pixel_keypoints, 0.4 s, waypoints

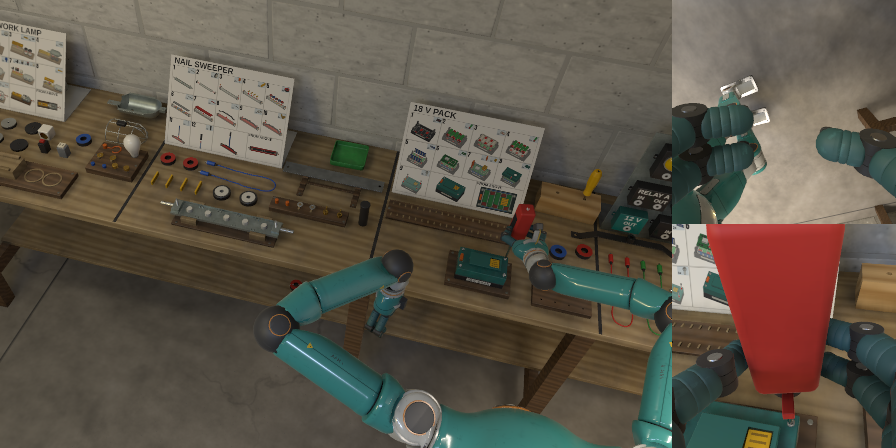R 503 18 1697, 1 -45 89, 100 7 2, 35, tips 0 -26 145, 12 26 146, -12 26 146. L 119 242 1530, -6 64 76, 56 -61 56, 33, tips 0 26 129, 12 -24 131, -12 -24 131. Base. Camera 1485, 6 -65 -76

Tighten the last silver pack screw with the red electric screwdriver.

R697540499674509498689508499t500536483i500466485m500468487 L553604500553632501540657499t500500500i500500500m500500500
